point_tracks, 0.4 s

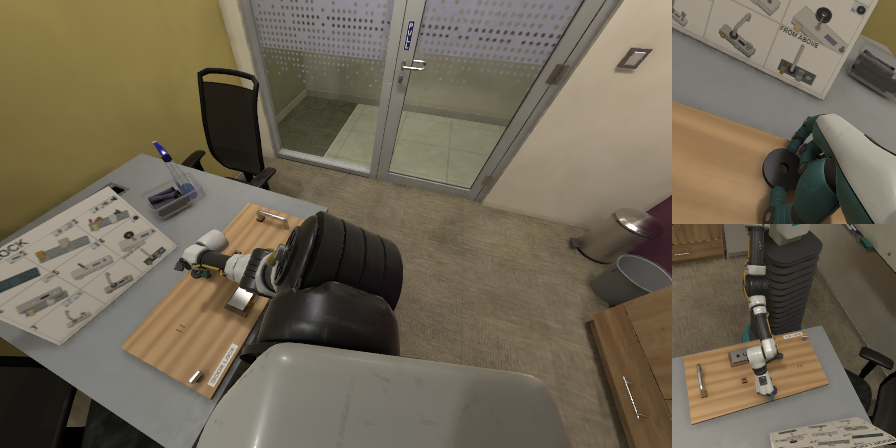R -508 183 859, -14 79 60, -87 -39 32, 26, tips 17 18 106, 16 75 107, 7 44 64, -10 41 57, -22 41 52. Base. Head -83 51. Camera 796, 0 -63 -78
0: (190.9, 248.7, 0.787)
1: (202.8, 274.9, 0.852)
2: (194.3, 269.3, 0.866)
3: (0.017, 0.018, 0.106)
4: (0.016, 0.075, 0.107)
5: (0.007, 0.044, 0.064)
6: (-0.010, 0.041, 0.057)
7: (-0.022, 0.041, 0.052)
base: (0.000, 0.000, 0.000)
head: (-1.452, 0.886)

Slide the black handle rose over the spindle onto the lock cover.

0: (190.1, 247.8, 0.782)
1: (200.7, 273.3, 0.849)
2: (194.9, 269.4, 0.859)
3: (0.016, 0.025, 0.105)
4: (0.017, 0.068, 0.106)
5: (0.007, 0.045, 0.063)
6: (-0.011, 0.043, 0.056)
7: (-0.022, 0.042, 0.050)
